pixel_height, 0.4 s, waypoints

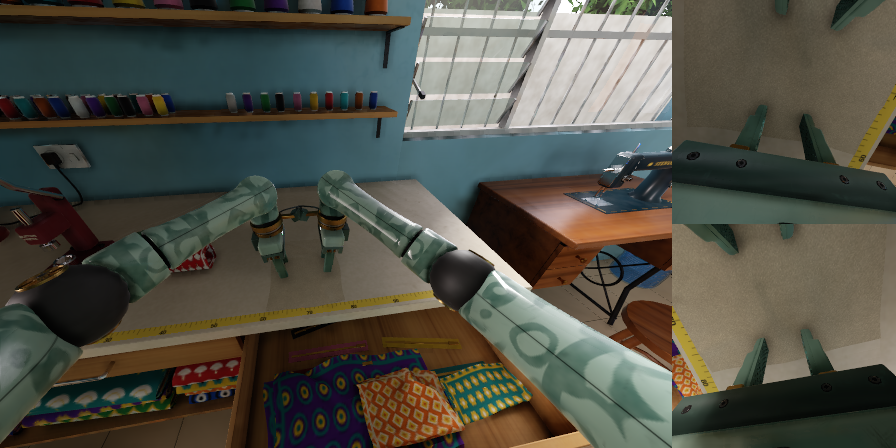R -26 425 435, -12 99 -2, -17 0 99, 43. L -138 426 416, 12 99 2, 17 0 -99, 43. Base. Head -10 35. Camera 586, 0 57 82, 100 0 0

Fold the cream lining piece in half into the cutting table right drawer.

R325261156500500500500 L282266155500500500500 B500500500 E499500
